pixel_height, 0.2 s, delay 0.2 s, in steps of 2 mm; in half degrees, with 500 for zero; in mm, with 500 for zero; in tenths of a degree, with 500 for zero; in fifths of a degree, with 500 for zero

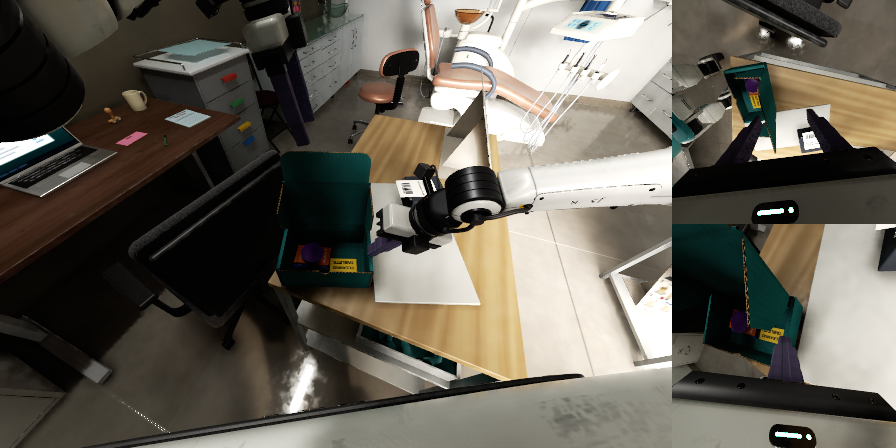R 87 436 292, -38 89 25, 92 38 4, 0. L -61 212 433, 21 98 0, 3 0 100, 84. Base. Head -7 50. Camera 1332, 0 76 65, 100 0 0

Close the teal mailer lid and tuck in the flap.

R373253440498501497500 L305131552500500500500 B500500500
